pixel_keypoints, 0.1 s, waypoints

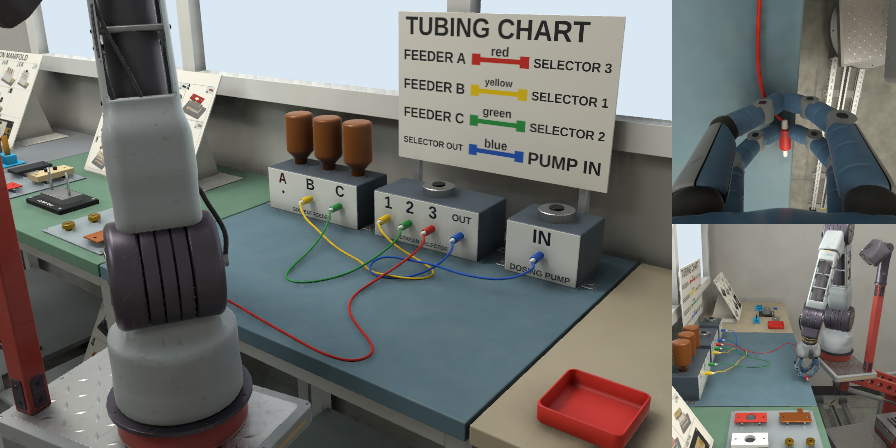R -270 88 1177, 19 95 23, -60 30 -74, 0, tips 18 -4 145, 18 5 145, -18 12 144, -18 -11 144. Base. Camera 512, -3 -94 -35

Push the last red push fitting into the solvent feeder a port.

R318459495341561495332567495t500523486i500467476m500467480r500533480 B500500500
